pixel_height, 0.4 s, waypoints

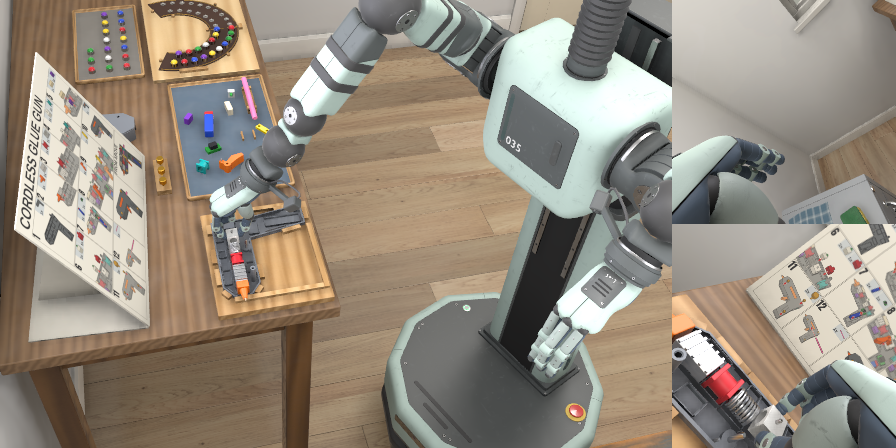R -137 1048 950, 1 100 0, -97 1 -24, 7, tips 13 26 103, 13 53 105, 5 38 53, -9 36 47. L 314 791 561, 0 100 0, 80 0 60, 81, tips 13 10 103, 18 -89 104, 3 -89 105, -11 -90 102. Base. Camera 1096, 3 73 68, 100 -4 0

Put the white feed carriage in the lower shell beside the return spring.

R231234044497496508493t500512497i502488496m500499500r500500500 L565337305500500500500 B499499500
